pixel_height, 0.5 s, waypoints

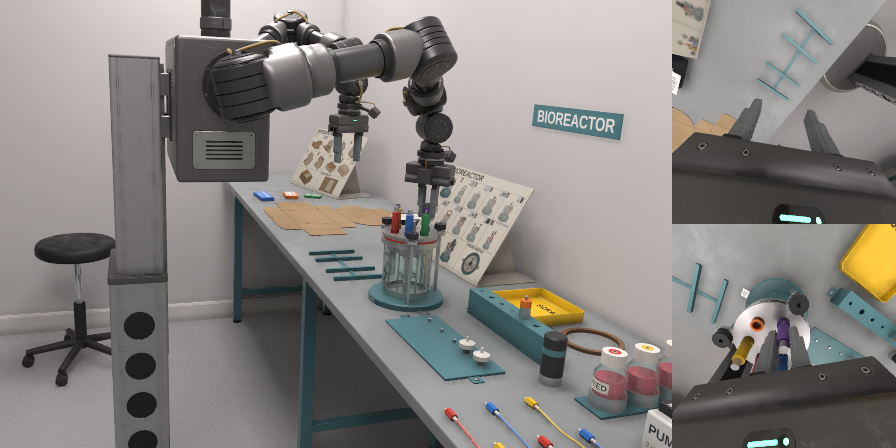R 238 333 1511, 0 100 0, 89 0 -46, 16. L 43 245 1785, 0 100 0, -76 0 -65, 60. Base. Camera 552, 1 24 97, 100 -5 0

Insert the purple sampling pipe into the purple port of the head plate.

R425216210500500500511 L346157308 B500500500
